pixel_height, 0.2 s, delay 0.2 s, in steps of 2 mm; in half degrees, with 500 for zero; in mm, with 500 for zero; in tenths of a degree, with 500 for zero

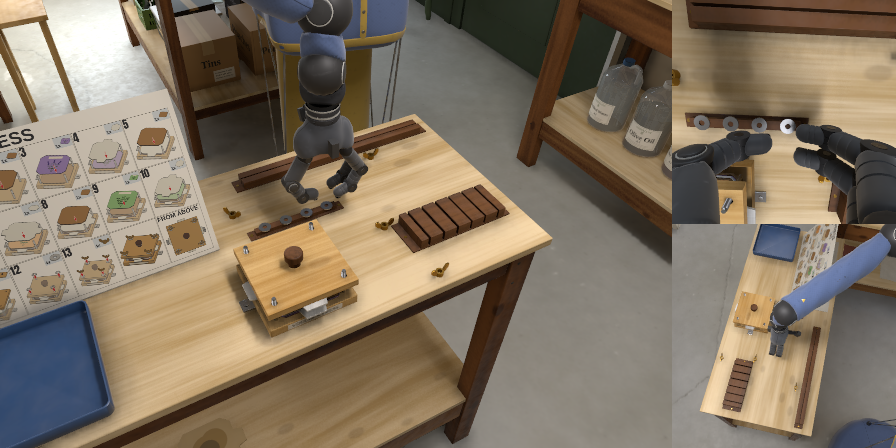R -24 716 811, 0 100 0, 90 0 44, 25, tips 0 -25 158, 15 23 159, -15 23 160. Base. Camera 1626, 0 70 71, 100 0 0

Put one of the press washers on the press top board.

R325195449500500500501t500500500i500501501m500501500
